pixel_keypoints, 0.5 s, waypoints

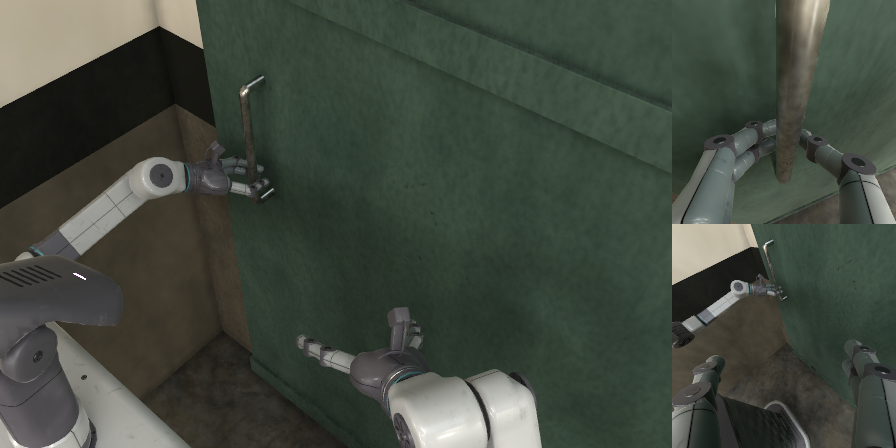R 32 151 887, -29 -20 94, 96 -2 29, 126, tips 0 -75 146, 12 74 147, -12 74 147. L -167 -102 1452, 79 -6 61, 50 64 -59, 16, tips 0 21 145, 12 -11 144, -12 -15 145. Camera 2014, 0 -68 -73

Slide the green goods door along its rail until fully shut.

R556725501 L364433494425451482405411506t500527501i500466502m500470501
